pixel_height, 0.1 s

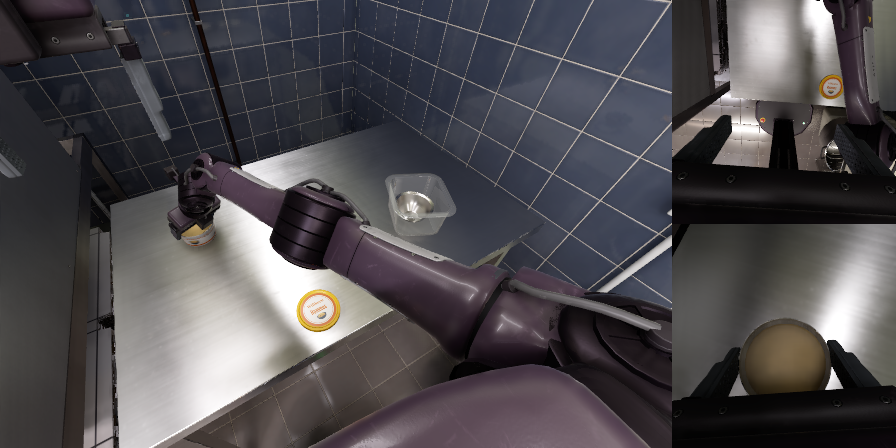R -377 559 518, -44 84 32, 60 0 80, 90. L -226 141 234, 0 100 0, 87 0 49, 110. Camera 601, 0 73 68, 100 0 0

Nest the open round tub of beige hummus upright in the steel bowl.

R192216068500500500493 L088141460500500500500
